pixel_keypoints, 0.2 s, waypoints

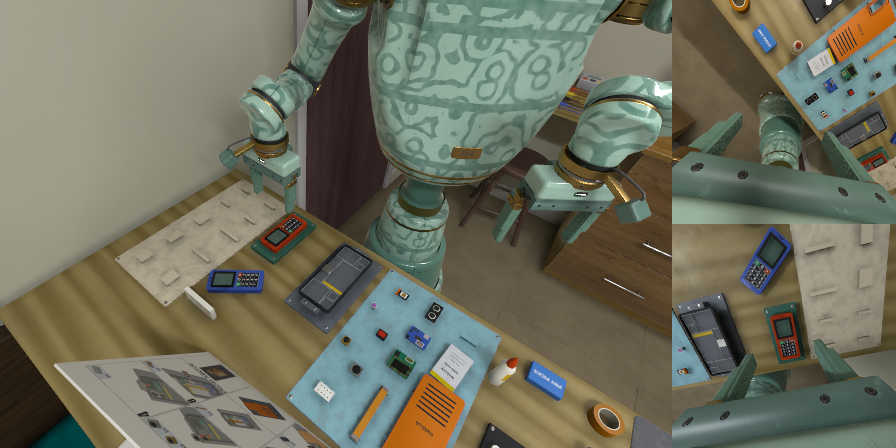R -132 -58 738, -8 69 72, -80 -48 37, 80. L 323 15 565, -7 68 73, -100 -3 -7, 110. Base. Camera 1483, 7 -69 -72

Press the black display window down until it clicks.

done
